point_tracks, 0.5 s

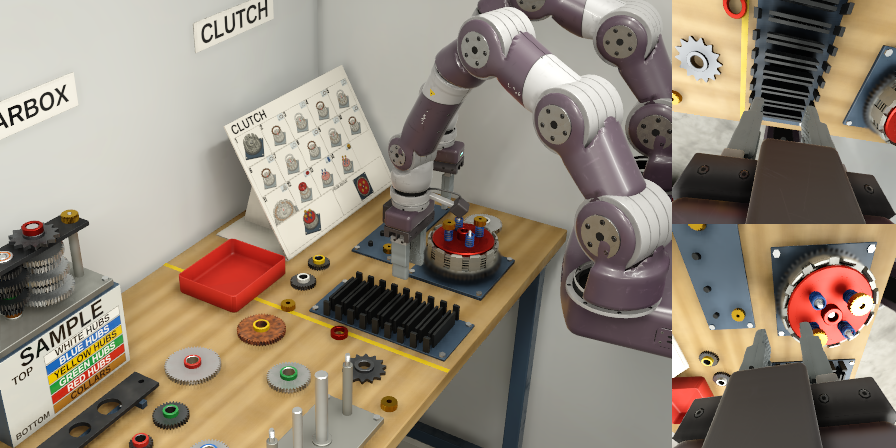R 195 -50 1850, 1 87 49, 91 20 -36, 36. L 127 71 1655, 1 87 49, 54 -42 73, 45. Base. Camera 1019, 0 -87 -50
0: (436.7, 142.4, 1.791)
1: (420.6, 195.3, 1.860)
2: (447.3, 200.5, 1.840)
10: (409.3, 203.4, 1.596)
11: (415.8, 255.0, 1.679)
12: (398.1, 271.6, 1.631)
base: (0.000, 0.000, 0.000)

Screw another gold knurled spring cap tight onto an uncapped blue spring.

0: (418.1, 148.0, 1.807)
1: (401.8, 202.4, 1.868)
2: (429.7, 203.1, 1.865)
